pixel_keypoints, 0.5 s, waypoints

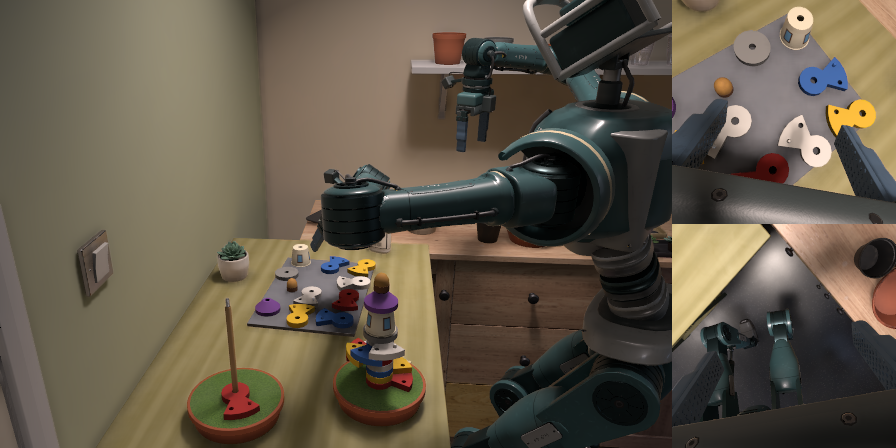R 330 -201 1409, 1 92 38, 59 -31 74, 110. L -1 35 1266, -32 53 79, 85 -21 49, 92. Base. Camera 649, -1 -93 -38

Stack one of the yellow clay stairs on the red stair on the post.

R638301500622384500645368500 L547495617542530605509550599 B500500500
